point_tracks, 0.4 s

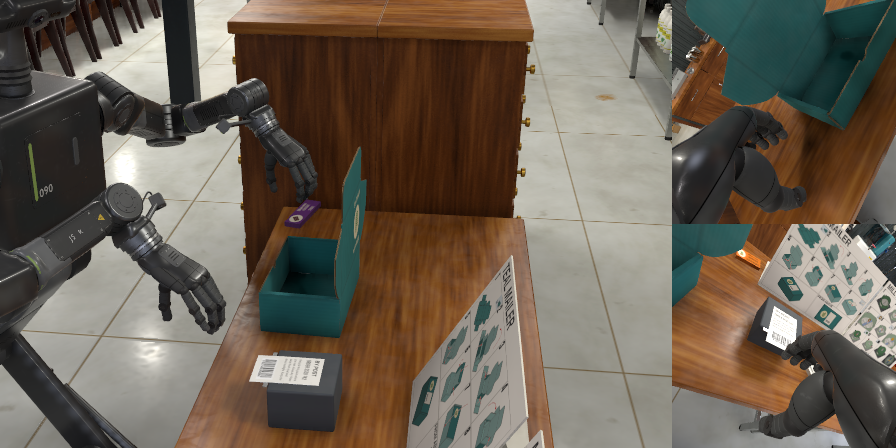R -241 156 1495, 5 91 41, 95 8 -30, 78, tips 15 0 124, 21 93 126, 4 93 125, -13 94 121, -28 93 108. L -107 -71 1964, 6 87 49, -78 -26 56, 65, tips 15 -7 124, 21 -86 125, 4 -86 125, -13 -87 121, -27 -89 109. Base. Camera 929, 0 -90 -43
0: (182.3, 252.0, 1.445)
1: (165.3, 313.0, 1.510)
2: (217.8, 319.5, 1.480)
3: (0.015, 0.000, 0.124)
4: (0.021, 0.093, 0.126)
5: (0.004, 0.093, 0.125)
6: (-0.013, 0.094, 0.121)
7: (-0.028, 0.093, 0.108)
10: (281.7, 140.6, 1.905)
11: (272.2, 186.0, 1.987)
12: (301.2, 195.3, 1.940)
13: (0.015, -0.007, 0.124)
14: (0.021, -0.086, 0.125)
15: (0.004, -0.086, 0.125)
16: (-0.013, -0.087, 0.121)
17: (-0.027, -0.089, 0.109)
base: (0.000, 0.000, 0.000)

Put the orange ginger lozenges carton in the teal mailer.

0: (182.6, 251.8, 1.446)
1: (165.6, 312.8, 1.510)
2: (218.1, 319.3, 1.480)
3: (0.015, 0.001, 0.124)
4: (0.021, 0.092, 0.126)
7: (-0.028, 0.095, 0.108)
10: (282.0, 140.8, 1.905)
11: (272.3, 186.2, 1.988)
12: (301.5, 195.5, 1.940)
13: (0.015, -0.006, 0.124)
15: (0.004, -0.087, 0.125)
base: (0.104, -0.021, 0.175)
